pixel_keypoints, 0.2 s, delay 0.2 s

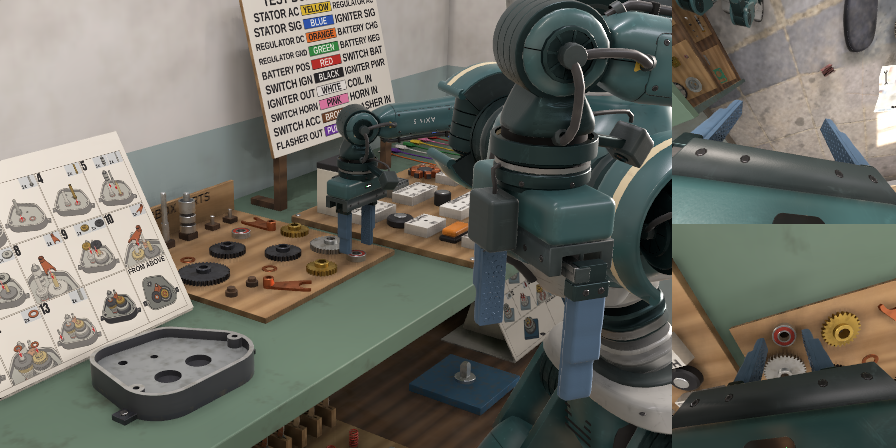R 35 31 1701, 0 94 34, -64 26 -73, 49. L 136 83 692, 0 94 33, 33 31 -89, 110. Base. Camera 635, 0 -94 -33

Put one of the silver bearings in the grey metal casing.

R520437502
